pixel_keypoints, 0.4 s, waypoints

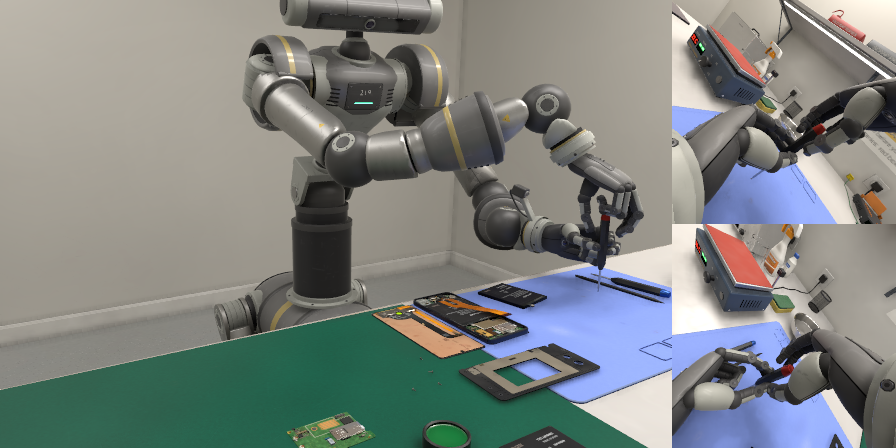R 408 4 795, 3 97 26, 85 11 -52, 28, tips 13 19 104, 20 60 105, 5 60 105, -8 34 56, -18 33 50. L 410 34 809, -3 22 -97, -100 0 3, 6, tips 12 -29 105, 20 -47 105, 5 -48 105, -8 -36 48, -18 -35 43. Camera 298, 0 -97 -23

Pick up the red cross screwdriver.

R775385500754501495779505505t500506500i500492500m500492500r500501500l500501500 L732504500756531500770531500t502481493i498510496m500509496r500500500l500500500
